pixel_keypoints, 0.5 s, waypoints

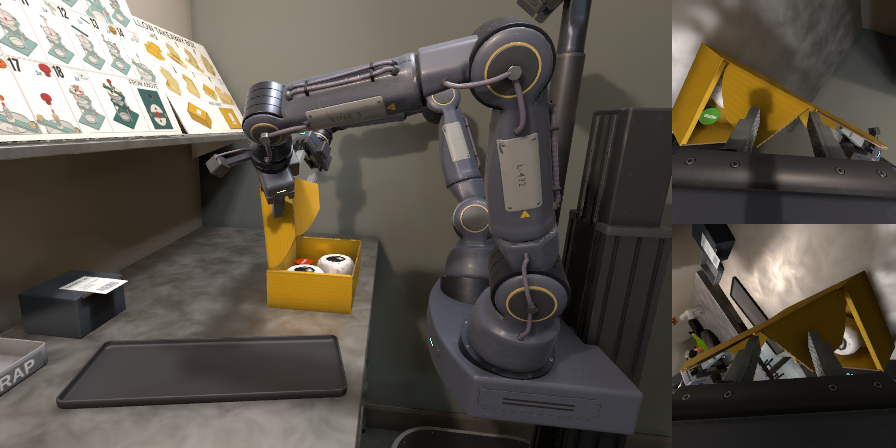R -88 -111 1010, -28 82 -49, 47 57 67, 54. L -120 -49 763, -11 47 87, -36 -84 41, 53. Base. Camera 365, 3 -97 -24

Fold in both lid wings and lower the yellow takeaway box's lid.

R494401516455414526475452488 L456435487423437467448488517 B500500500
